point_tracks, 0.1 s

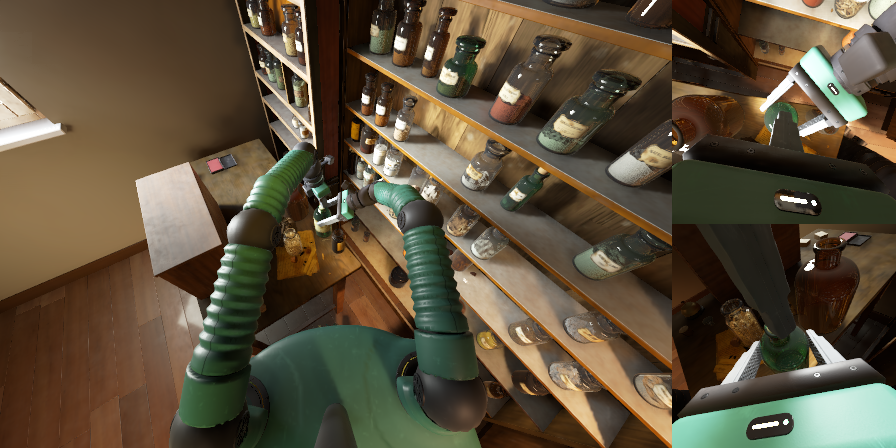R -59 -36 924, -80 30 51, 4 -83 55, 75. L -46 -79 870, 17 45 88, 54 70 -47, 0. Base. Camera 848, 0 -56 -83
0: (344.9, 204.2, 0.863)
1: (319.9, 223.8, 0.898)
2: (321.7, 205.2, 0.950)
10: (315.7, 183.8, 0.765)
11: (324.5, 204.3, 0.865)
12: (321.8, 200.9, 0.874)
base: (0.000, 0.000, 0.000)

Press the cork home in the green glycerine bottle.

0: (345.1, 204.0, 0.863)
1: (320.1, 223.1, 0.899)
2: (321.7, 205.5, 0.949)
10: (316.1, 186.4, 0.777)
11: (324.7, 206.5, 0.877)
12: (322.0, 203.1, 0.887)
